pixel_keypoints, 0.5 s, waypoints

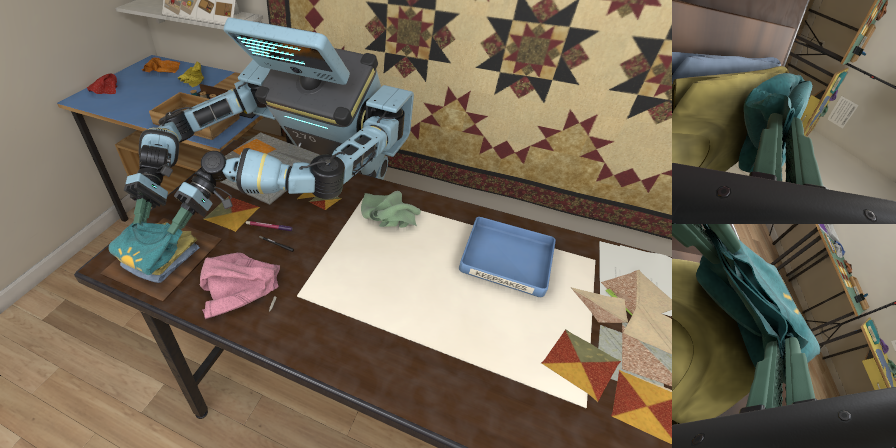R -534 -6 1194, 0 90 -44, -39 -41 -83, 5. L -433 17 1172, -48 85 -22, -10 -31 -95, 6. Base. Camera 900, -1 -74 -68

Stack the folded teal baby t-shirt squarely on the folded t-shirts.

R317437506314497512305490506 L367450506340504507347509513 B500500500
